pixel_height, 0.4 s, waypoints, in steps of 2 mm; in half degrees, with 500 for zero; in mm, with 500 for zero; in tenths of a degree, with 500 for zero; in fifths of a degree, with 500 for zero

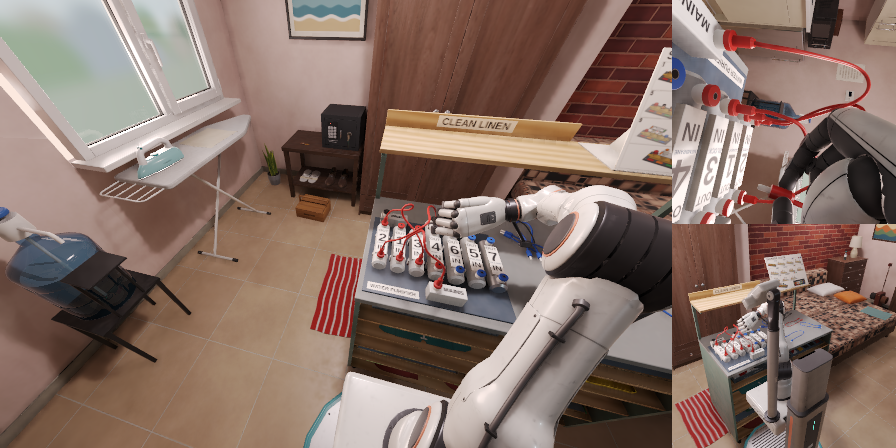R 327 511 553, -47 53 70, -85 -6 -53, 0, tips 24 51 154, 26 79 156, 9 64 89, -14 60 80, -31 59 72. Base. Head 14 43. Camera 1541, 0 69 73, 100 0 0

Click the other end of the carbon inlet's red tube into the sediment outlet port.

R412220489500502501501t504525486i504477485m500500500r500500500l501500500 B500500500
